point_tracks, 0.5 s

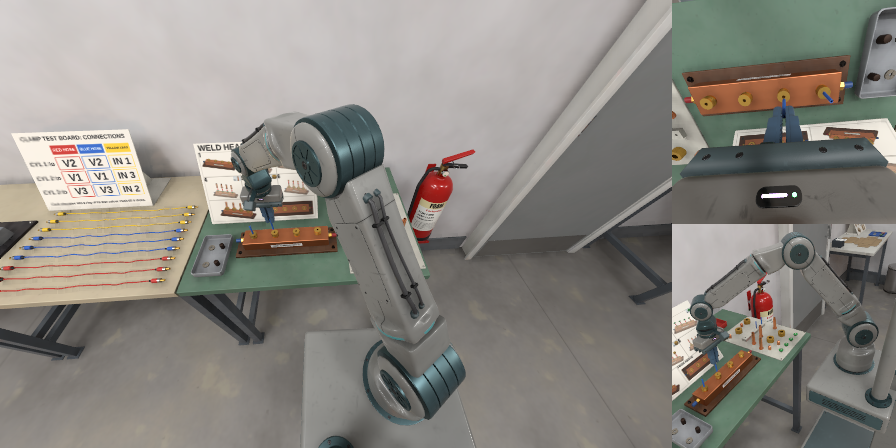R -215 -18 729, 0 65 76, -100 5 -4, 5. Base. Head -2 50. Camera 678, 0 -65 -76
0: (259.4, 189.4, 0.637)
1: (272.7, 217.2, 0.729)
2: (265.0, 217.6, 0.728)
base: (0.000, 0.000, 0.000)
head: (-0.043, 0.866)

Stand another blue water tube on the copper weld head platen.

0: (262.0, 196.6, 0.659)
1: (274.0, 222.8, 0.751)
2: (267.9, 223.0, 0.750)
head: (-0.041, 0.866)
